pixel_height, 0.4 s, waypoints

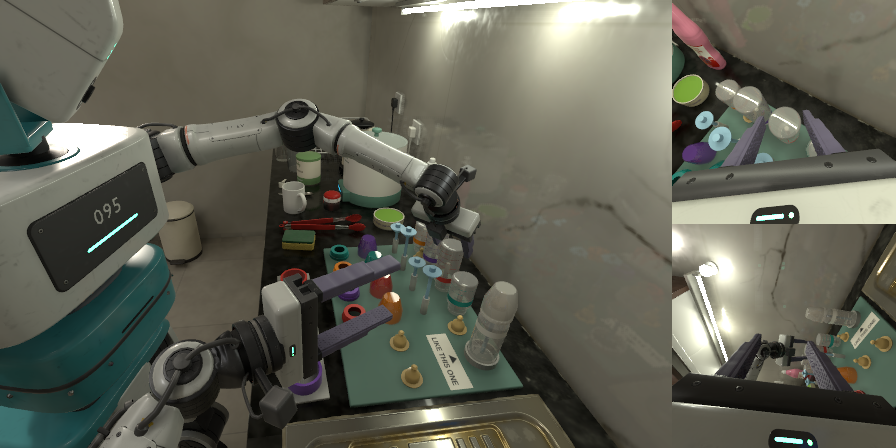R 75 315 352, 85 0 53, 0 100 0, 80. L 293 451 671, 41 80 45, 73 0 -68, 68. Base. Camera 589, 1 51 86, 100 -3 0

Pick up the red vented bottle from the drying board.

R383290274 L451247130500500500485 B500500500
